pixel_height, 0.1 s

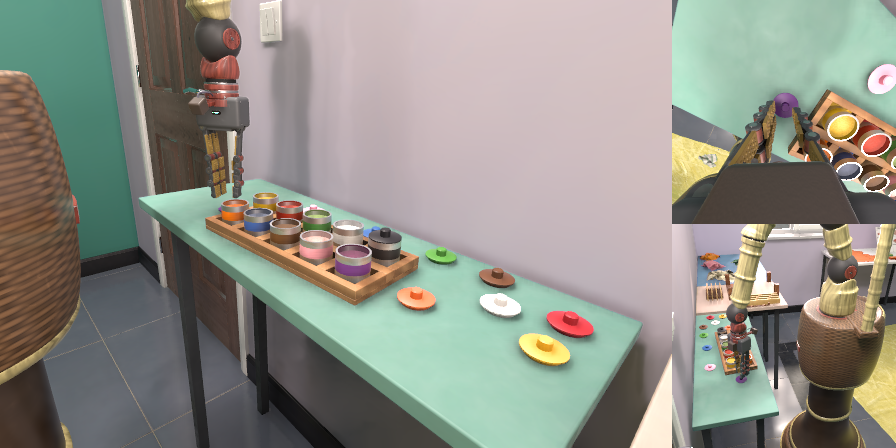R -217 220 785, 0 100 0, 98 0 -22, 27. Camera 275, 1 35 94, 100 -4 0

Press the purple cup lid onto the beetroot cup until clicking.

R227186055500500500500
